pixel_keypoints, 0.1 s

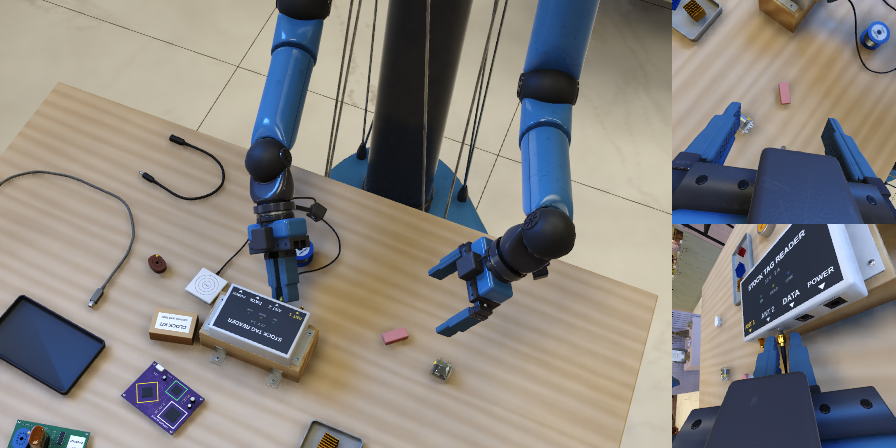R -83 117 1664, 13 99 -2, -74 11 66, 15. L 169 121 1595, -62 48 62, -6 -82 57, 94. Base. Camera 1495, 5 -57 -82

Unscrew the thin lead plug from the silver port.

R434500508455601499443607501 L659561500 B500500500
